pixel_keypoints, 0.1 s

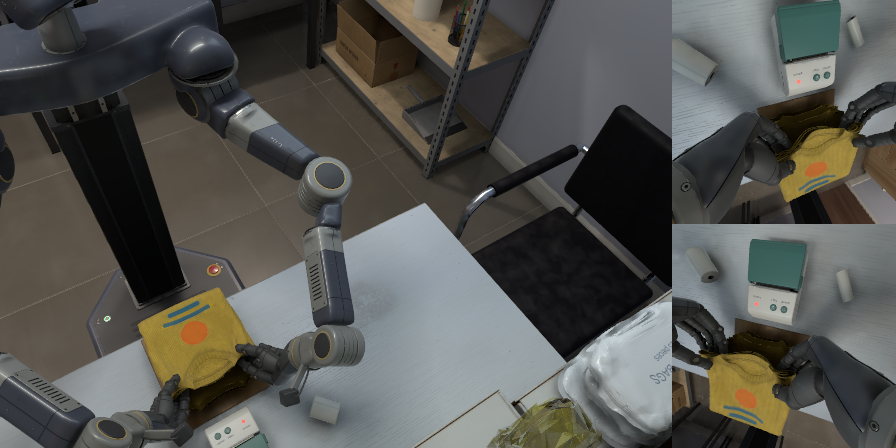R -288 299 960, 3 -52 85, 16 84 51, 16, tips 15 31 124, 21 63 125, 4 62 125, -12 63 122, -28 64 109. L -176 250 1004, -89 -22 40, -9 -77 -63, 17, tips 15 -31 124, 21 -63 125, 4 -62 125, -12 -63 121, -27 -65 109. Base. Camera 1070, 7 -59 -80

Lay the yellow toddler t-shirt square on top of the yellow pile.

R322828499338729497345752500t500498500i500503500m499505500r500502500l500503500 L461724499405682497410702501t500503500i500498500m500495500r500497500l500498500
